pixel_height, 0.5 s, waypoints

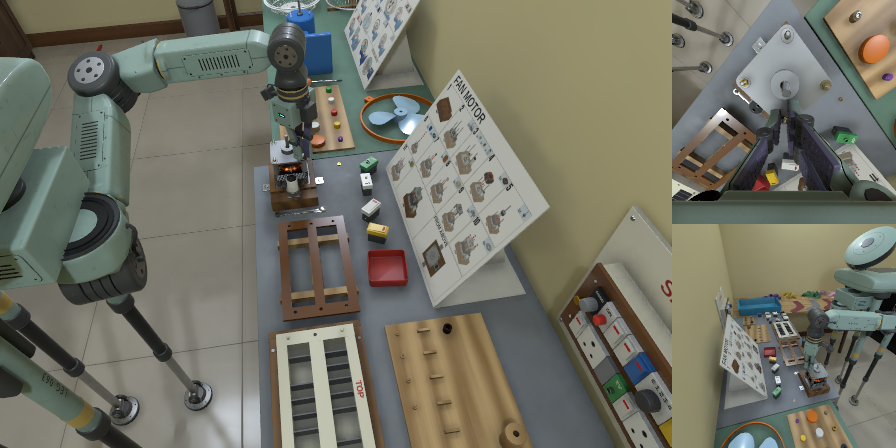R -104 640 786, 0 100 0, 58 0 81, 7. Base. Camera 770, -3 75 66, 100 4 0

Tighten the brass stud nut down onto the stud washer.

R302149129500599500493 B500500500
